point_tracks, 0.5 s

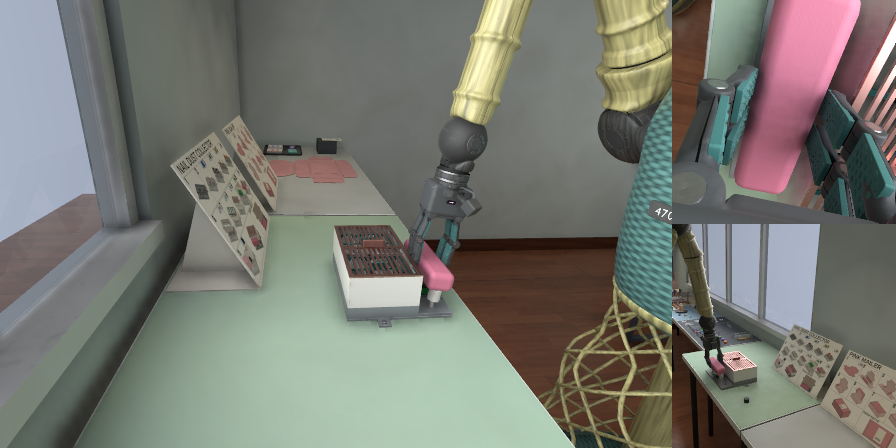R 192 58 776, -18 92 34, -98 -13 -17, 51. Base. Camera 426, 4 -93 -36
0: (444.8, 195.8, 0.735)
1: (444.7, 253.2, 0.782)
2: (412.2, 249.2, 0.770)
base: (0.000, 0.000, 0.000)

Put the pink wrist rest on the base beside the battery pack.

0: (443.4, 202.1, 0.740)
1: (442.1, 258.5, 0.787)
2: (412.4, 255.0, 0.775)
